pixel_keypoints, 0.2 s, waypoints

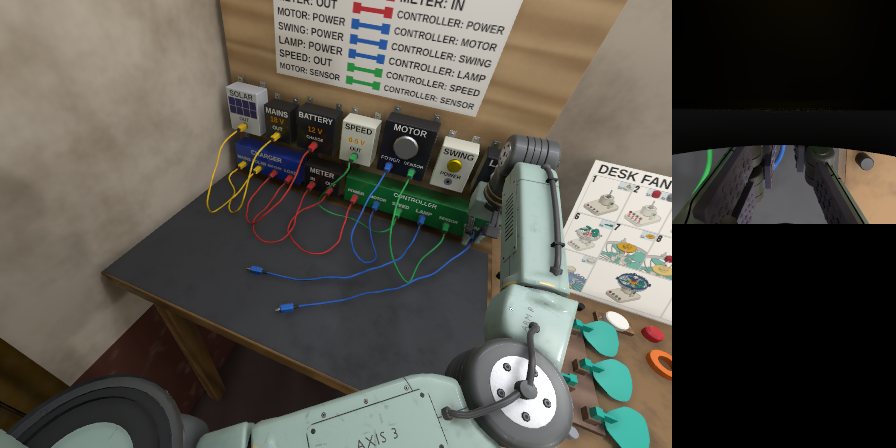R 317 26 695, 2 54 84, 92 31 -22, 12. Base. Camera 523, 8 -73 -68

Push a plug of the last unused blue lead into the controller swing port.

R656471498630514498639518502 B500500500
